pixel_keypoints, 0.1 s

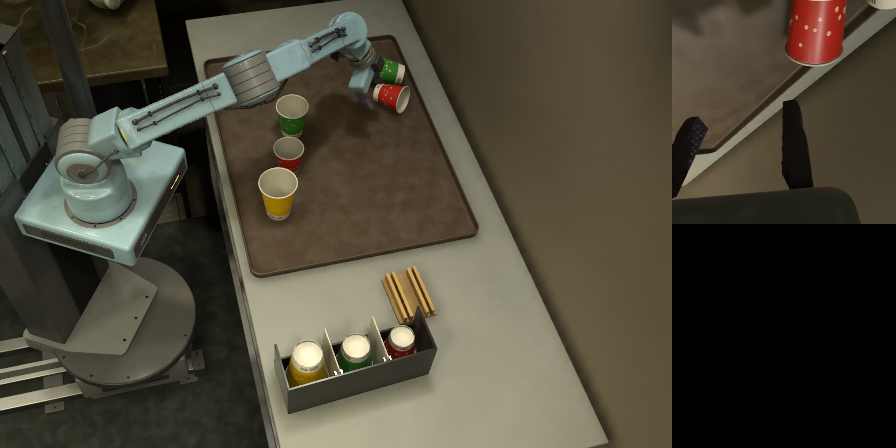R 105 -359 1937, 42 45 78, 31 -89 34, 67. Base. Camera 2335, 5 -58 -82

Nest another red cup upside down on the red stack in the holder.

R522223517533284522546242516 B500500500
